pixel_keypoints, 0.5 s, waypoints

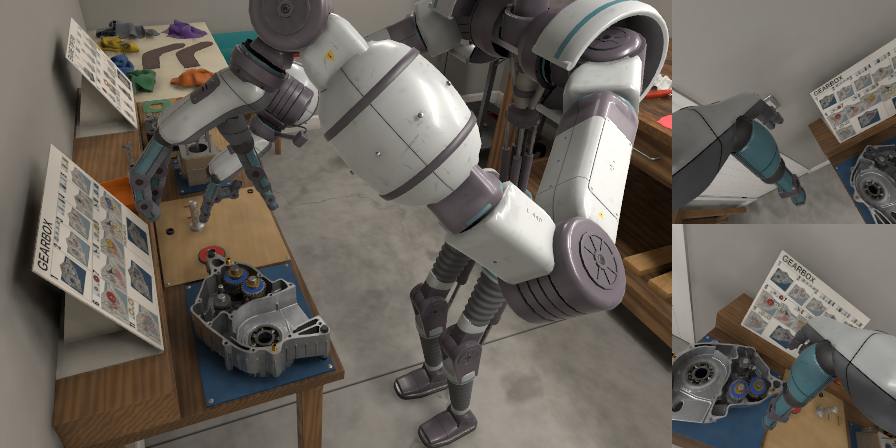R -202 -30 1044, -3 79 61, -94 19 -29, 85, tips 21 -14 152, 21 129 153, 8 54 93. L -167 -43 660, -3 79 62, 94 -19 29, 119, tips 22 14 152, 30 -130 154, 6 -130 154. Base. Camera 895, 3 -79 -61

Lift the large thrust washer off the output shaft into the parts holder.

R393436528420500524379512529t500511501i500482502m500500500 L359322501424436500317464500 B500501500
